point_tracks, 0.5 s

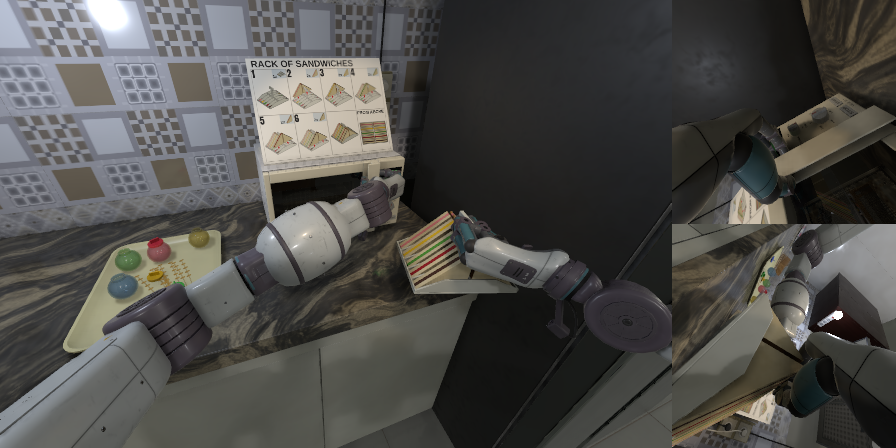R 262 -4 544, -5 -60 80, -99 -8 -12, 0, tips 22 48 153, 25 69 154, 9 56 78. L 113 -137 829, -32 -42 85, -95 17 -27, 32, tips 22 -34 153, 30 -86 155, 6 -87 153. Base. Head -1 32. Camera 527, 0 -85 -53
0: (497.1, 264.3, 0.448)
1: (470.2, 221.4, 0.545)
2: (460.9, 220.7, 0.542)
3: (0.022, 0.048, 0.153)
4: (0.025, 0.069, 0.154)
5: (0.009, 0.056, 0.078)
10: (391.7, 190.8, 0.728)
11: (364.3, 179.3, 0.822)
12: (379.8, 177.1, 0.837)
13: (0.022, -0.034, 0.153)
14: (0.030, -0.086, 0.155)
15: (0.006, -0.087, 0.153)
base: (0.000, 0.000, 0.000)
head: (-0.024, 0.556)

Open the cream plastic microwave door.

0: (496.9, 263.7, 0.447)
1: (469.8, 220.9, 0.544)
2: (460.6, 220.1, 0.542)
3: (0.030, 0.082, 0.137)
4: (0.032, 0.034, 0.135)
10: (391.4, 192.9, 0.716)
11: (366.7, 180.4, 0.814)
12: (378.1, 178.9, 0.823)
13: (0.026, -0.069, 0.140)
14: (0.029, -0.060, 0.147)
15: (0.006, -0.074, 0.150)
head: (-0.026, 0.556)
